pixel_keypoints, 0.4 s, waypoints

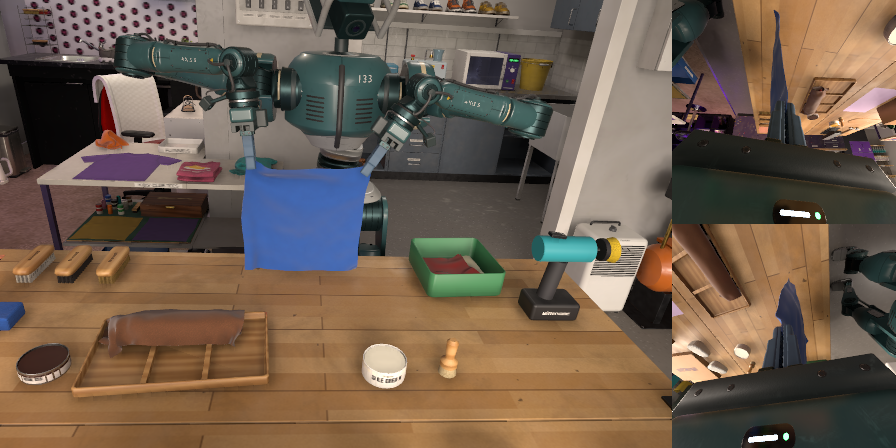R -186 -132 1007, 6 95 29, -4 -29 96, 2. L 68 -120 1024, -57 79 22, 4 30 -95, 2. Base. Camera 604, 6 -90 -43

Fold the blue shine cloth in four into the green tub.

R406353492412439486415435493 L560378492530448493529446487 B500500500
